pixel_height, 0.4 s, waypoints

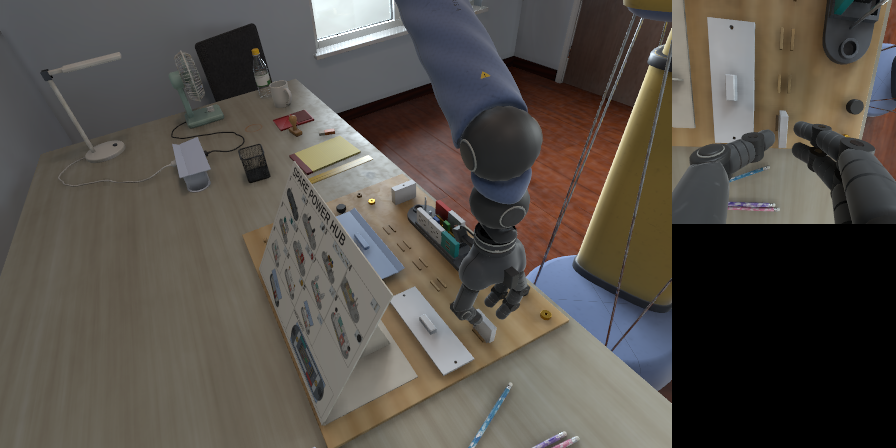R 195 618 438, 6 100 4, 91 -7 41, 22, tips 0 -23 177, 15 22 178, -15 22 179. Camera 707, -9 65 76, 99 13 0

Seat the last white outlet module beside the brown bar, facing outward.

R484317062499499500501t500499500i500500500m500500500
